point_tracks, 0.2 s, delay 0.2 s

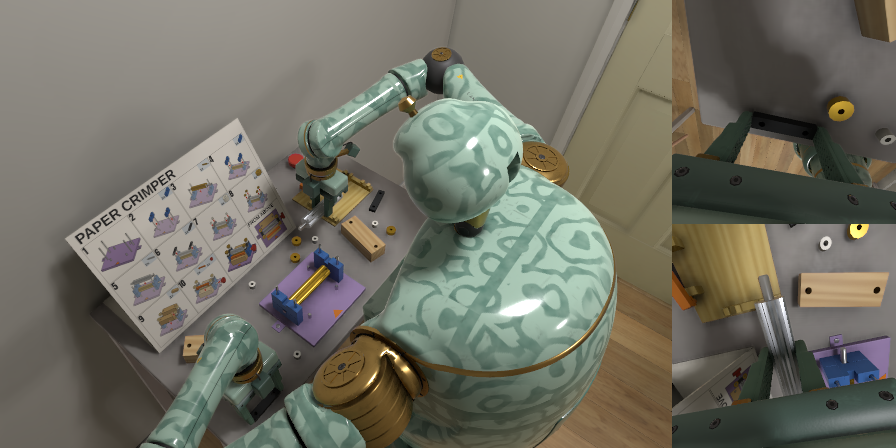R -32 -39 1177, 0 63 78, 78 49 -39, 27. L -140 339 982, 16 71 68, 62 -61 50, 72. Base. Camera 996, 1 -63 -78
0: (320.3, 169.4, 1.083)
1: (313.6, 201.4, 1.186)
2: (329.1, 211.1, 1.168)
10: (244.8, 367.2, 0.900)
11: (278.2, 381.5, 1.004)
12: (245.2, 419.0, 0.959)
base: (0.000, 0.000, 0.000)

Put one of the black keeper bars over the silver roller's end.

0: (310.4, 197.0, 0.998)
1: (305.9, 230.4, 1.098)
2: (318.7, 238.8, 1.084)
10: (245.4, 368.4, 0.901)
11: (276.8, 384.7, 1.003)
12: (247.9, 417.7, 0.963)
